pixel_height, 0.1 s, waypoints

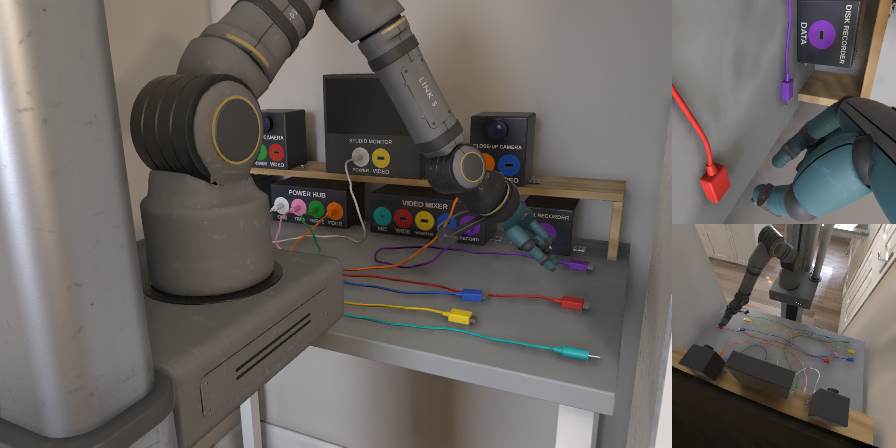R 310 296 794, 60 73 -34, 46 4 89, 9, tips 13 24 104, 13 55 105, 6 36 62. Base. Camera 363, -1 28 96, 100 3 0

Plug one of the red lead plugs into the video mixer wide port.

R551275044500501500501t500501500i500499500m500500500 B500500500
